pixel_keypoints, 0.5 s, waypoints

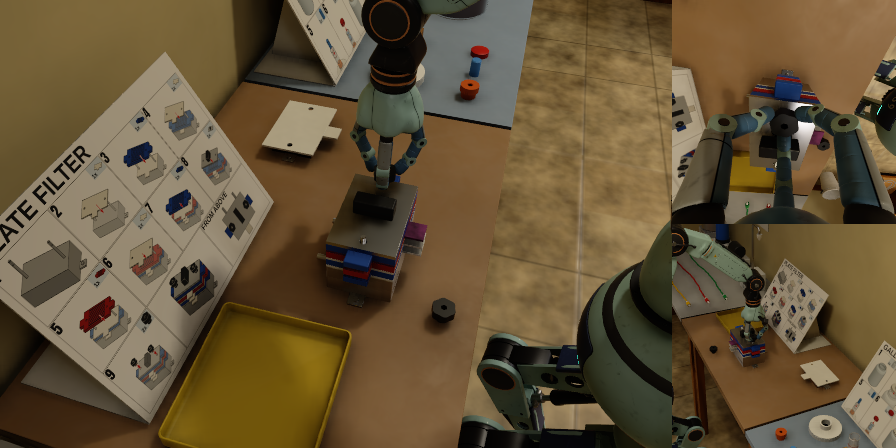R 73 -81 871, -1 69 72, 78 46 -43, 29, tips 0 -21 147, 19 12 146, -21 12 147. Camera 707, 0 -69 -72

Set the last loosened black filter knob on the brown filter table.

R565304485549400484566416489t500508497i492494496m510493495
